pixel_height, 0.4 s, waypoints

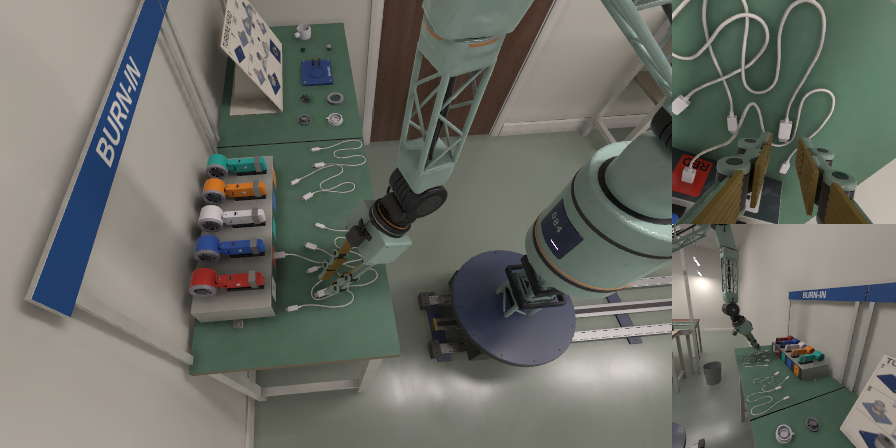R -18 826 343, -50 84 -20, 38 1 -93, 30. Base. Camera 892, -1 85 52, 100 1 0

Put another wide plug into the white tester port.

R326286032500499498492
